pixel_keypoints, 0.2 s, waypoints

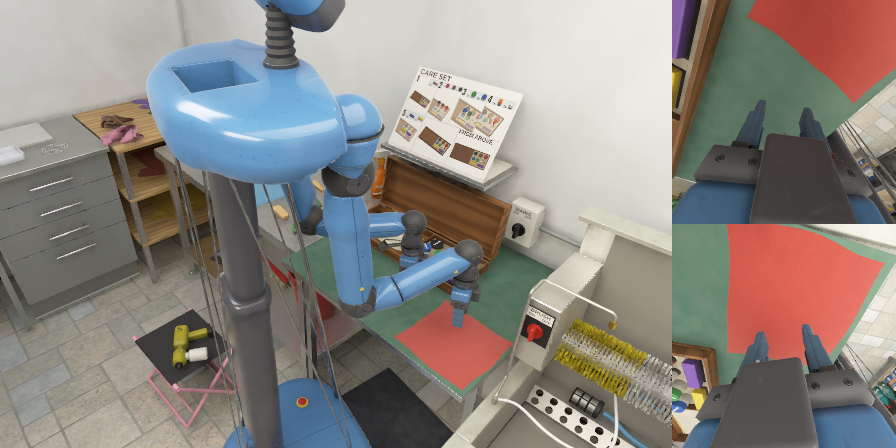R 357 265 1393, 4 84 54, -42 51 -75, 50. L 233 185 1514, 4 84 55, -41 51 -75, 50. Base. Camera 1949, 0 -83 -56

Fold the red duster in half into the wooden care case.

R631598493630635492622657494 L579549493572605494582586492 B500500500
